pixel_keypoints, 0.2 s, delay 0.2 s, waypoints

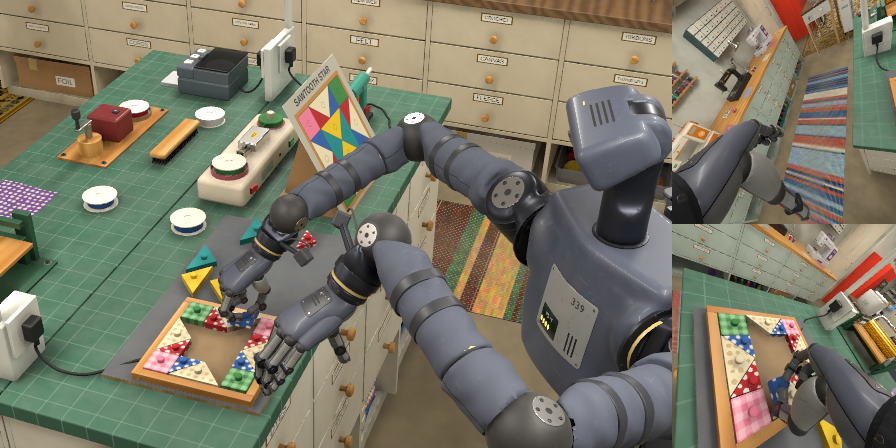R -173 177 1804, -1 83 55, -89 24 -38, 2, tips 18 34 106, 19 58 108, 6 45 63, -10 42 56, -22 42 51. L -44 195 1314, -1 83 56, 94 -19 30, 96, tips 15 12 123, 21 -106 124, 4 -106 125, -13 -107 122, -28 -104 102. Camera 2064, 1 -83 -56

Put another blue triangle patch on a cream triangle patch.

R405564501412638500405642502t501507496i501491495m500500500r501499501l500500500 L466607500506695500427724500
